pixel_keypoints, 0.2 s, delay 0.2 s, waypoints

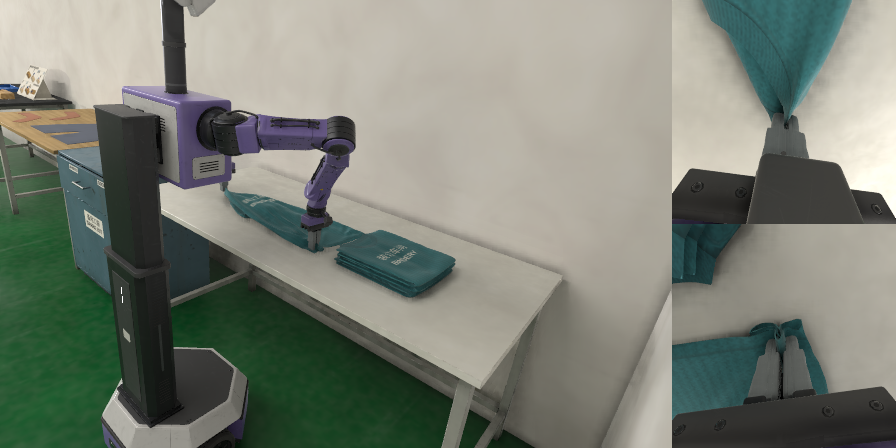R -82 78 1574, -8 92 38, -74 20 -64, 8. L -521 -166 2003, -9 92 38, -75 19 -64, 3. Base. Camera 696, 9 -92 -38

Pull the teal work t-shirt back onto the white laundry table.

R481477496480522494477524499 L388402496386440498389439494 B500500500
